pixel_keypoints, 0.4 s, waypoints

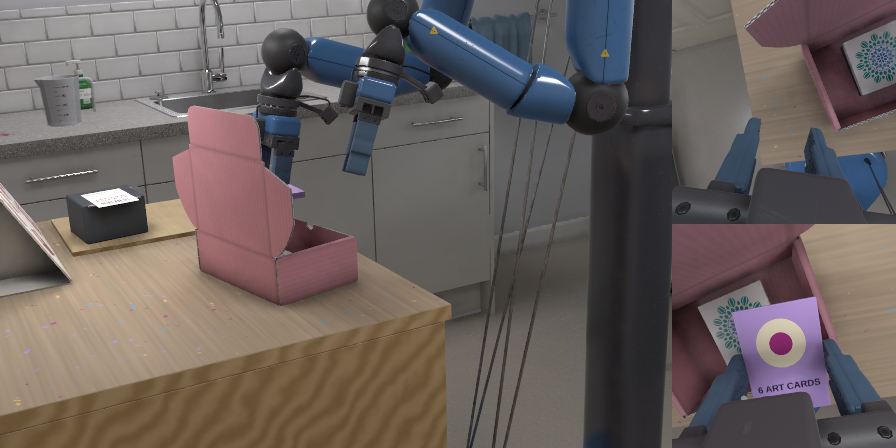R -113 -59 1472, -14 97 19, -44 -23 86, 72. L 28 -84 1283, -24 97 4, -9 -7 99, 45. Base. Camera 484, -5 -96 -28

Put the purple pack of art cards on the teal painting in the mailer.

R442391473449509475420494465 L538291500 B500500500
